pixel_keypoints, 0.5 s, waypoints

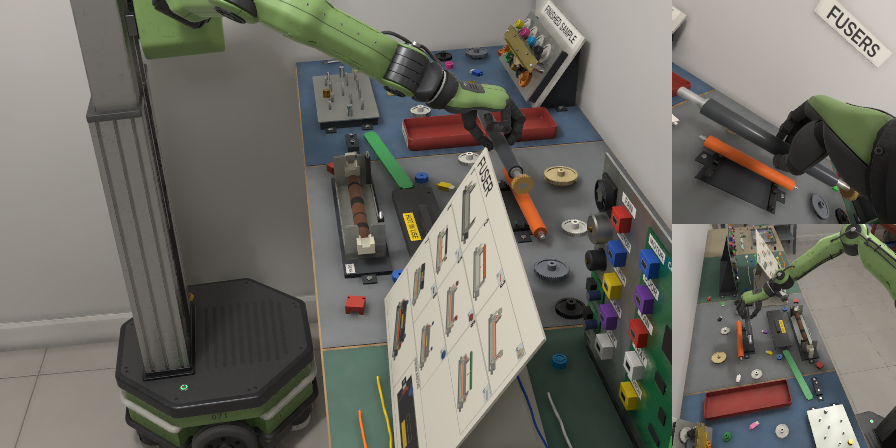R 279 -145 1503, 38 76 53, 92 -36 -15, 20, tips 15 30 124, 24 65 125, 6 65 125, -10 43 56. Base. Camera 843, -6 -84 -53

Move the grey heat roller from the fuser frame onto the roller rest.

R638342525652429524666422525t502513497i499494498m499494497r500500500 B500500500
